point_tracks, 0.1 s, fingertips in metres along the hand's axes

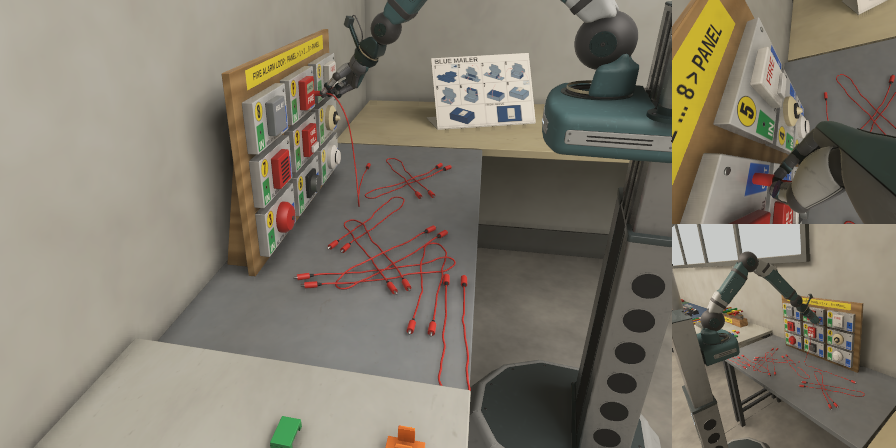R -30 -354 1406, -85 52 9, 26 26 93, 0, tips 13 38 123, 16 55 125, 6 44 64. Base. Camera 1442, -4 -89 -45
0: (361.8, 67.2, 1.395)
1: (322.8, 89.8, 1.397)
2: (324.9, 93.5, 1.415)
3 thumb: (0.013, 0.038, 0.123)
4 index: (0.016, 0.055, 0.125)
5 middle: (0.006, 0.044, 0.064)
base: (0.000, 0.000, 0.000)

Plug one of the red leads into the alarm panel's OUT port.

0: (360.6, 67.0, 1.395)
1: (321.5, 89.5, 1.397)
2: (323.5, 93.1, 1.415)
3 thumb: (0.016, 0.050, 0.119)
4 index: (0.018, 0.042, 0.120)
5 middle: (0.006, 0.044, 0.063)
